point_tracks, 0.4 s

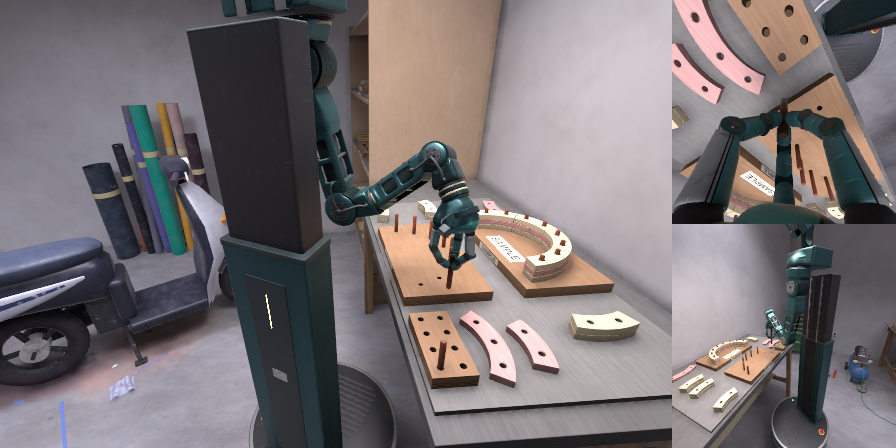R 268 88 755, 5 91 42, -46 -35 82, 6, tips 0 -11 151, 9 5 151, -10 6 152. Base. Camera 573, -5 -90 -43
0: (456.0, 213.6, 0.704)
1: (454.7, 263.7, 0.744)
2: (446.4, 258.7, 0.765)
3: (0.000, -0.011, 0.151)
4: (0.009, 0.005, 0.151)
5: (-0.010, 0.006, 0.152)
base: (0.000, 0.000, 0.000)

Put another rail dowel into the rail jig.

0: (447.7, 198.5, 0.788)
1: (446.3, 243.4, 0.832)
2: (439.5, 240.7, 0.846)
3: (0.000, 0.005, 0.142)
4: (-0.010, -0.006, 0.138)
5: (0.010, -0.006, 0.138)
